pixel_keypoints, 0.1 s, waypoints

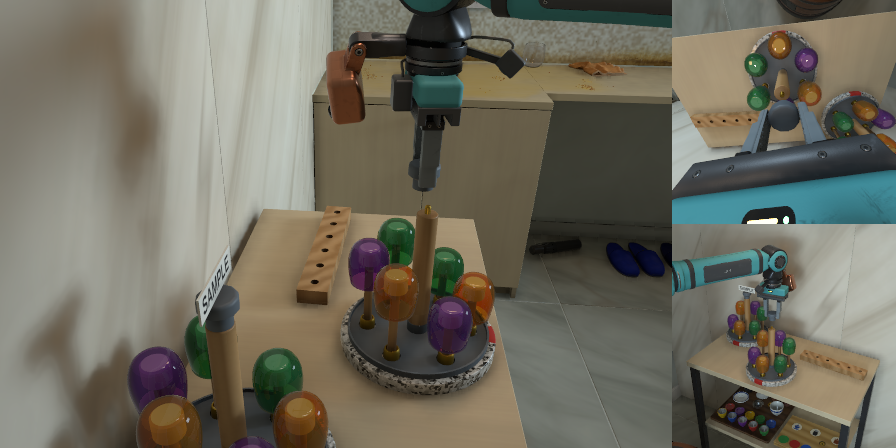R 109 -67 687, -1 88 47, 3 47 -88, 38. Camera 1316, 0 -88 -47

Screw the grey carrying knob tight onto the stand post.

R602290512589420509599447516
